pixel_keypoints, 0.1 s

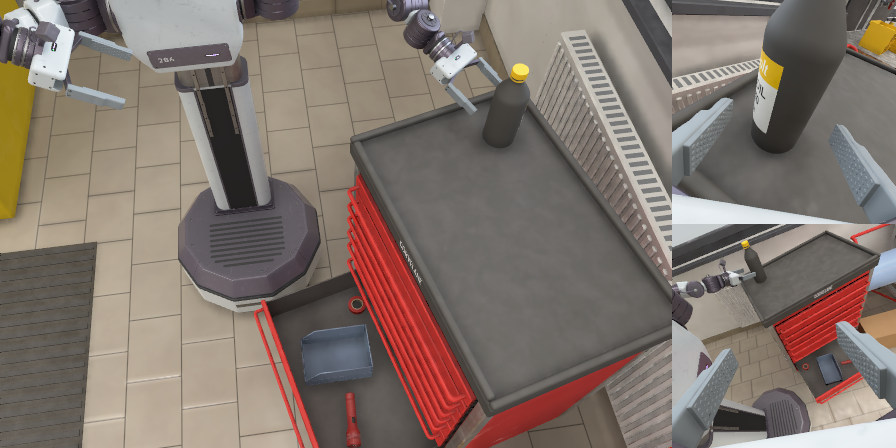R -383 -261 1072, 86 20 47, 5 88 -48, 104. L 363 -310 1466, 68 73 -5, -70 62 -36, 102. Camera 2186, -1 -51 -86

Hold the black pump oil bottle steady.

R213247500289242500281321500 L614256500632329500662289500
